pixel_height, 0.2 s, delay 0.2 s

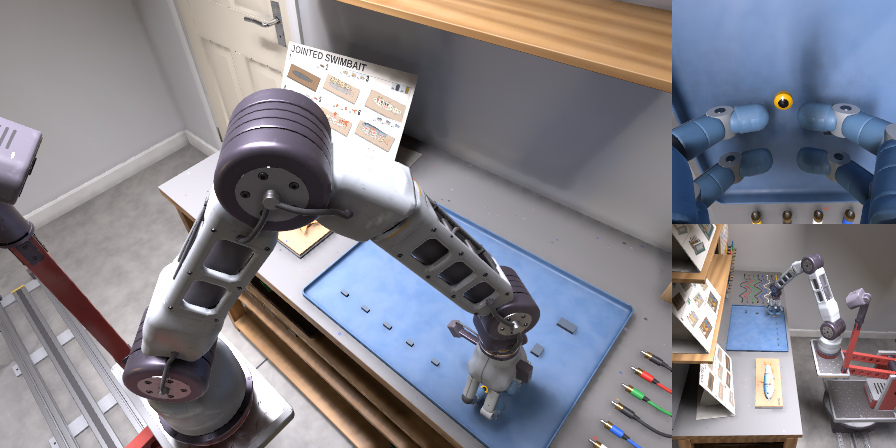R 205 786 323, 10 99 -10, 71 0 71, 18, tips 19 -17 131, 18 17 130, -18 17 131, -18 -17 130. Base. Camera 806, -7 72 69, 100 9 0

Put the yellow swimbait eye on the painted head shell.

R492397003500500500501t500500500i500500500m500500500r500500500 B500500500
